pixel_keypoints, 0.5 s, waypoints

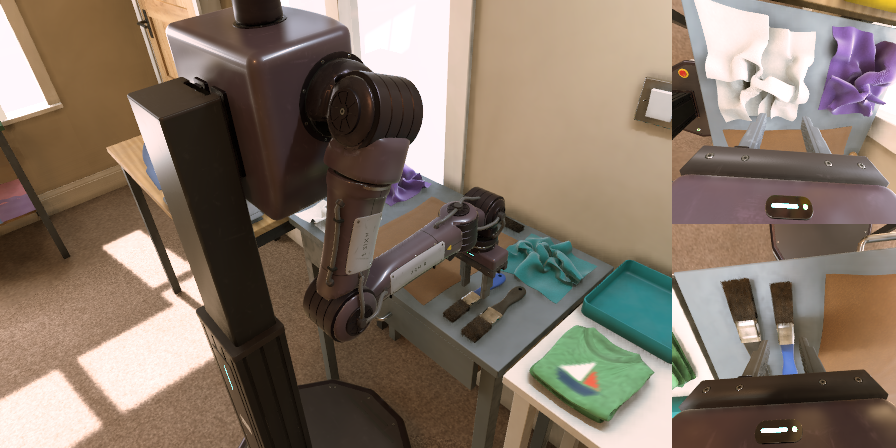R 302 135 1057, 10 80 59, -61 -42 67, 42. L 54 -91 1322, 26 69 67, 75 -59 31, 50. Base. Camera 1613, -10 -80 -59

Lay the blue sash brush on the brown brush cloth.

R639546521 L508397500 B500500500
